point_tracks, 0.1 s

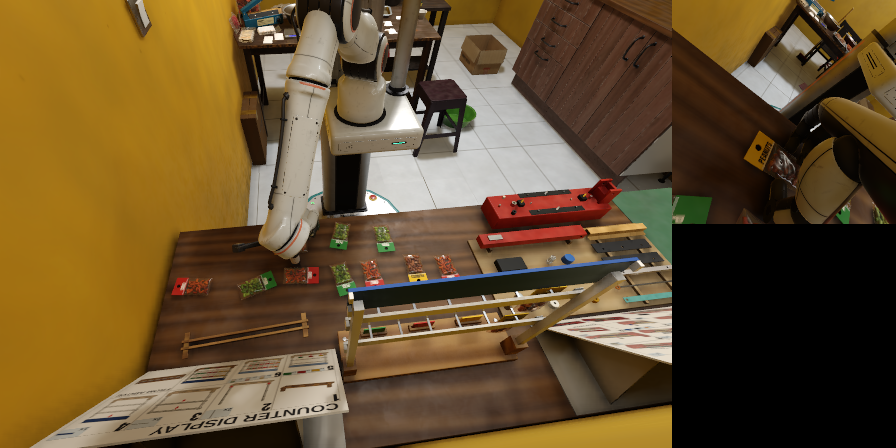R -115 68 884, 8 60 80, -9 -79 60, 26, tips 24 33 155, 24 98 156, 9 62 106, -14 57 94, -30 56 84. Base. Camera 743, 1 -61 -79
0: (287.4, 221.7, 0.789)
1: (295.8, 252.8, 0.871)
2: (295.7, 239.8, 0.898)
3: (0.024, 0.033, 0.155)
4: (0.024, 0.098, 0.156)
5: (0.009, 0.062, 0.106)
6: (-0.014, 0.057, 0.094)
7: (-0.030, 0.056, 0.084)
base: (0.000, 0.000, 0.000)

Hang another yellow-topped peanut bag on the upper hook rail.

0: (287.4, 222.0, 0.789)
1: (295.9, 253.2, 0.871)
2: (295.8, 240.0, 0.899)
3: (0.023, 0.033, 0.157)
4: (0.024, 0.096, 0.155)
5: (0.009, 0.062, 0.104)
7: (-0.030, 0.056, 0.083)
